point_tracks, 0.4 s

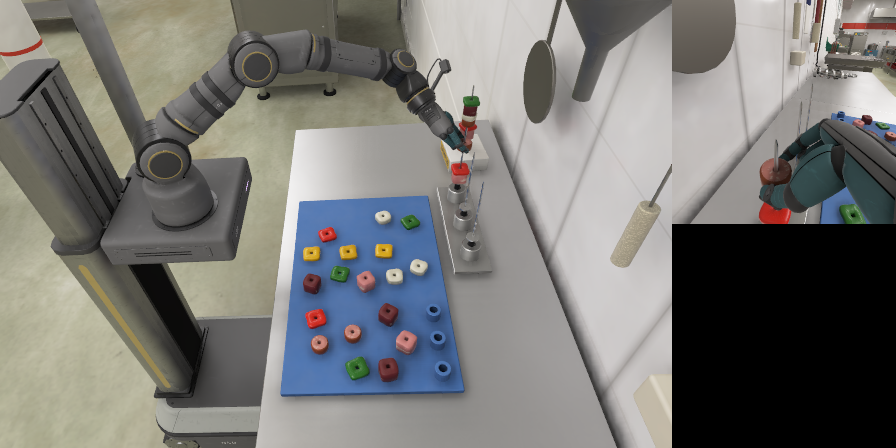R 277 -174 1014, 73 49 48, -2 71 -70, 16, tips 12 19 105, 13 58 105, 5 38 53. Base. Camera 794, -7 -70 -71
0: (427.4, 109.6, 0.957)
1: (460.8, 138.2, 1.027)
2: (463.7, 148.1, 1.002)
3: (0.012, 0.019, 0.105)
4: (0.013, 0.058, 0.105)
5: (0.005, 0.038, 0.053)
base: (0.000, 0.000, 0.000)

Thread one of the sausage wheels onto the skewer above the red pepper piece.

0: (425.6, 131.1, 0.993)
1: (458.6, 159.2, 1.059)
2: (460.2, 165.1, 1.044)
3: (0.012, 0.028, 0.103)
4: (0.013, 0.051, 0.104)
5: (0.005, 0.037, 0.054)
